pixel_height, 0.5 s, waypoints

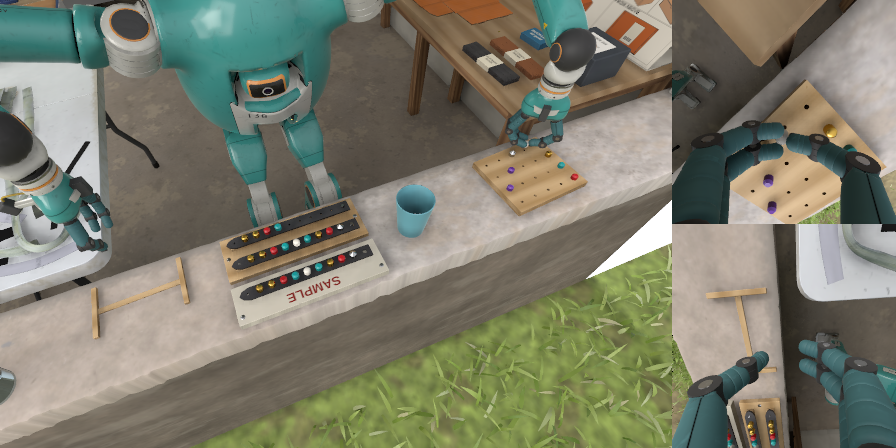R -462 556 380, 1 100 1, -35 -1 94, 33, tips 0 -25 145, 12 24 146, -12 24 147. L 413 643 659, 0 100 1, 92 0 -39, 2, tips 0 11 130, 12 -8 131, -12 -8 131. Base. Camera 679, -4 82 57, 100 5 0

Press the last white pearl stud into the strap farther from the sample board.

R099233122500500500501t500499500i500499500m500500500 L503134085500513501498t500497499i500503499m500502499 B500500500
